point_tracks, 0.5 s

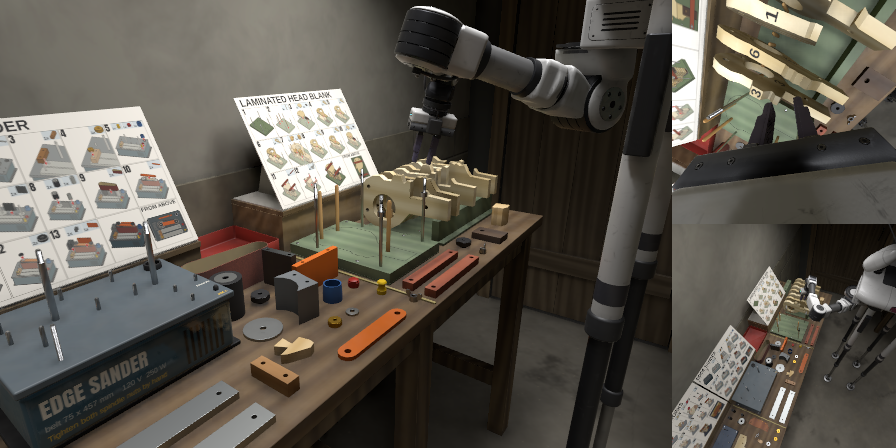R 225 -171 1192, -17 88 45, 99 16 6, 27. Base. Camera 1248, -2 -94 -33
0: (433.4, 112.0, 1.138)
1: (412.4, 155.9, 1.190)
2: (429.9, 158.9, 1.193)
base: (0.000, 0.000, 0.000)

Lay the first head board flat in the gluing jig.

0: (443.0, 114.3, 1.203)
1: (422.9, 156.7, 1.246)
2: (431.8, 154.8, 1.278)
